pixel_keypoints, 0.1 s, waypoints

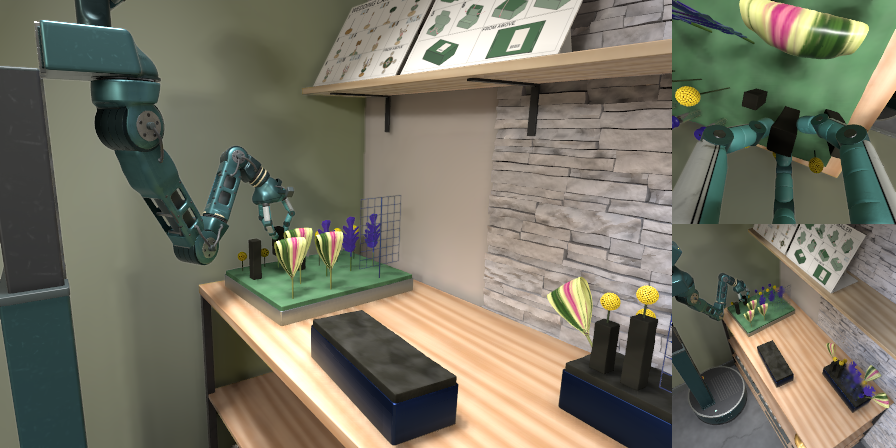R -173 22 1352, 18 94 27, -92 26 -28, 27, tips 0 -21 152, 22 13 153, -17 10 152. Base. Camera 489, 1 -98 -21

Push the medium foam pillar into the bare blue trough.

R435421487449478486439483489t500511496i486491494m512493494 B500500500
